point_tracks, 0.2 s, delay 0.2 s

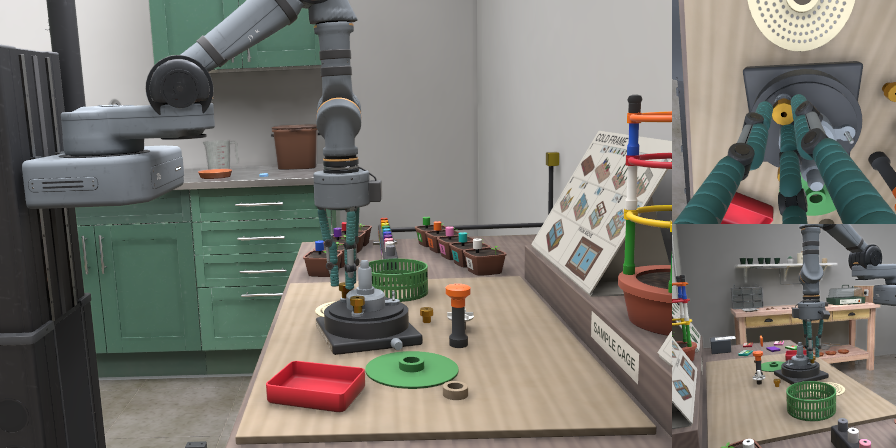R 17 101 1289, 4 98 18, 62 -17 77, 24. Base. Camera 439, -4 -98 -18
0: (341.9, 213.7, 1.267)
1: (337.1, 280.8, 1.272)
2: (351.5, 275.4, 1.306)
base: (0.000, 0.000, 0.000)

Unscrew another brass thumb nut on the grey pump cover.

0: (341.9, 213.7, 1.267)
1: (338.8, 280.2, 1.276)
2: (349.9, 276.0, 1.302)
